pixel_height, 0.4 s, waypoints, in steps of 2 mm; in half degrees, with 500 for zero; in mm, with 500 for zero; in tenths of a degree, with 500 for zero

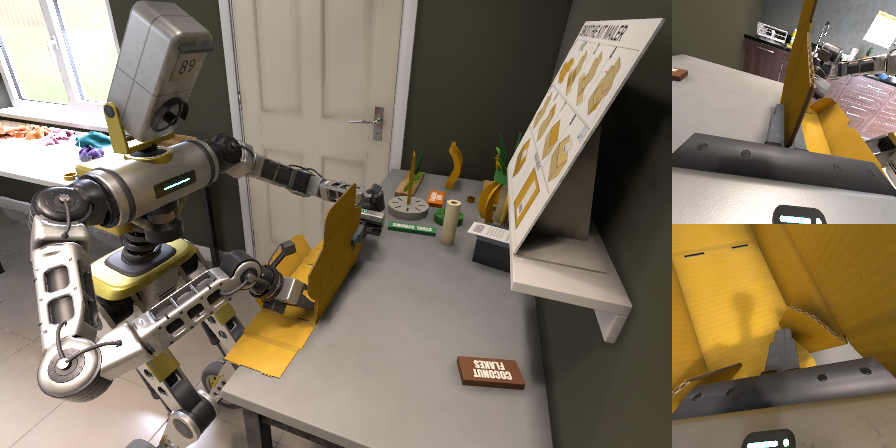R -53 563 668, 56 73 39, 78 -30 -55, 0. L 47 478 814, -34 9 -94, -94 -5 34, 2. Base. Camera 1407, 1 47 88, 100 -2 0

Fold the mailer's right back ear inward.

R309301426500500500500 L350240463500500500498 B500500500
